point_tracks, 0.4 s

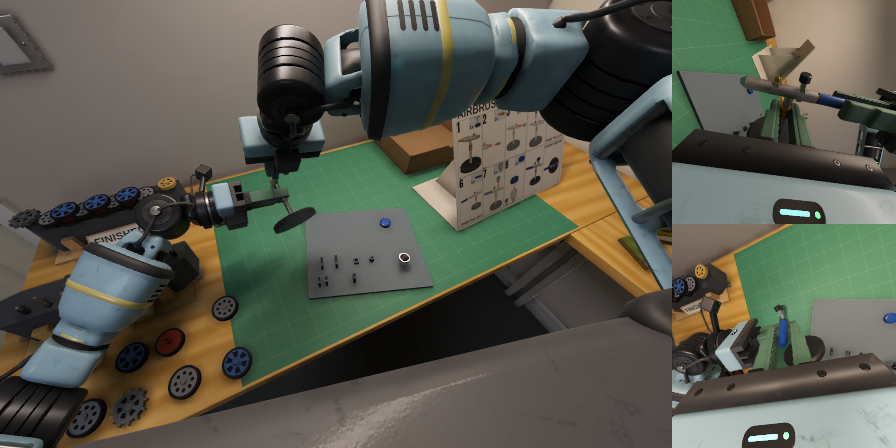R -105 -101 458, -29 23 93, 92 -19 33, 19. L -111 -58 518, 91 -23 35, 29 -24 -93, 13. Base. Head -11 50. Camera 1346, 0 -64 -77
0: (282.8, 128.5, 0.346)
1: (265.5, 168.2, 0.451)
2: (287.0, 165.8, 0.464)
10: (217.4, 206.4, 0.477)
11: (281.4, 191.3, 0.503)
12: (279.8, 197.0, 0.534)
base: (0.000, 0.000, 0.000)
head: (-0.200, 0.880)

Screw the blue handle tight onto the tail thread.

0: (282.5, 128.3, 0.346)
1: (270.8, 175.3, 0.451)
2: (281.3, 158.6, 0.464)
10: (217.0, 206.0, 0.475)
11: (280.8, 191.9, 0.507)
12: (280.0, 195.4, 0.526)
head: (-0.199, 0.879)
